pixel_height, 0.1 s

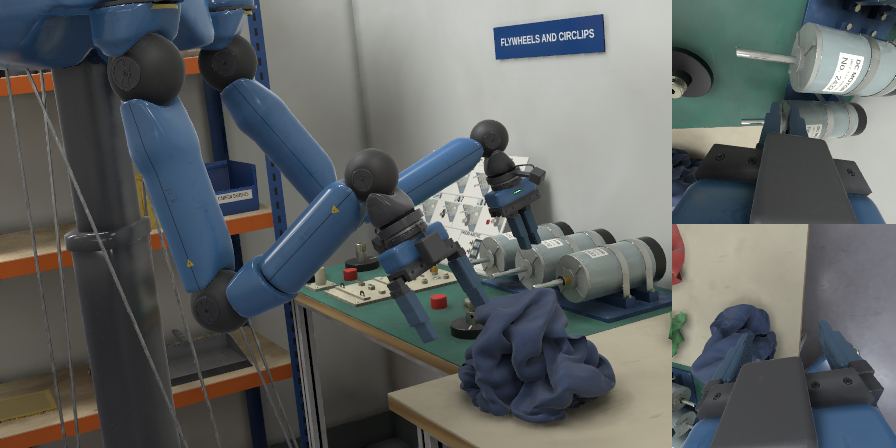R 122 372 1238, 41 90 -16, -76 24 -60, 94. L 345 413 1828, 28 96 -1, 87 -25 43, 14. Camera 562, -2 18 98, 99 11 0

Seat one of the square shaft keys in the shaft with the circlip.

R453314189 L509235151505500494500
